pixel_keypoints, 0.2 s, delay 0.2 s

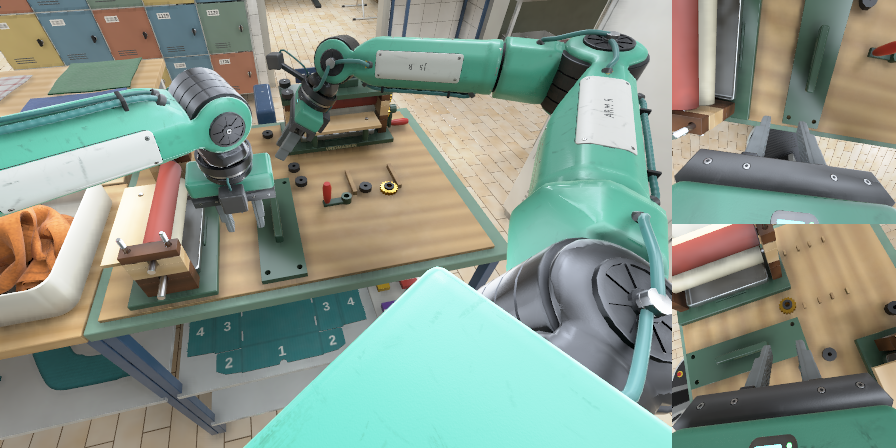R -111 -158 682, -56 59 59, -6 -74 67, 33. L -148 -5 535, -4 58 81, 97 -16 16, 36. Base. Head -44 47. Camera 533, 0 -68 -74

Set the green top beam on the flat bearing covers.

R539340535501411536502389534 L431446587456507576424514578 B500500500
